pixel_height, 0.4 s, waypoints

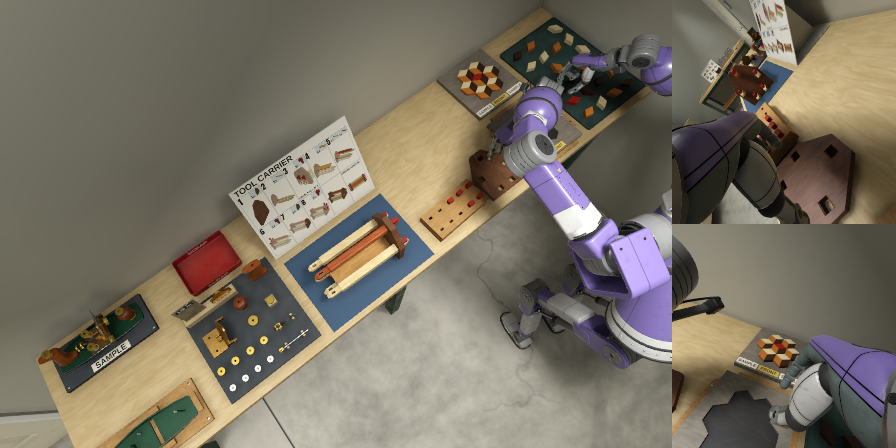R 643 1152 897, -25 95 -19, -59 0 80, 14, tips 15 26 124, 15 68 126, 6 43 74, -10 40 66. L 450 1242 725, 12 98 -18, 88 -2 48, 61, tips 15 4 124, 15 -98 125, 6 -44 74, -10 -40 66. Base. Camera 1349, -7 93 36, 100 8 0

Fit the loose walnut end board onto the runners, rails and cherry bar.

R565085197500500500501t500500500i500500500m500500500r500500500 L495161048496482500499t500500500i500500500m500500500r500500499 B500500500
